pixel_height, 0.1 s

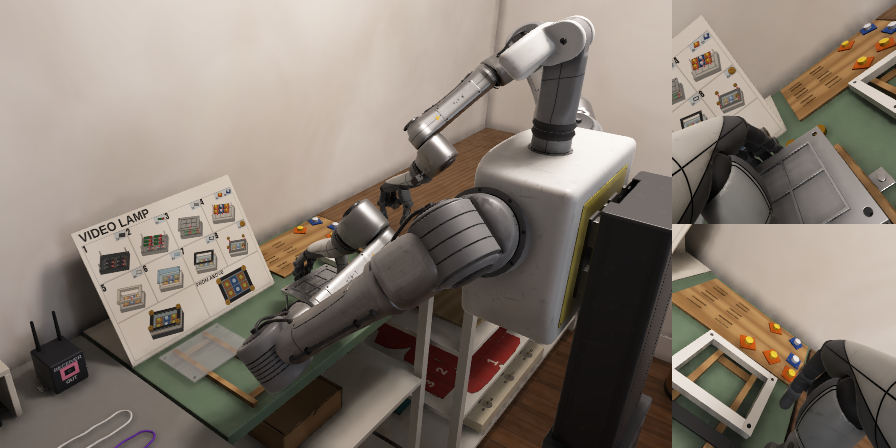R 162 708 1447, 0 100 0, -78 0 63, 22, tips 14 24 134, 16 78 135, 7 47 80, -11 44 71. L -17 746 1176, -1 100 2, 79 2 -62, 104, tips 9 11 132, 25 -117 132, 7 -116 134, -11 -117 130. Base. Camera 830, 0 45 89, 100 -1 0

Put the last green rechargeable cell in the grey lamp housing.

R393217122500500500500t500500500i500499500m500500500r500501500 L322284089500500500493t496484502i499511503m500508501r501505501 B500500500
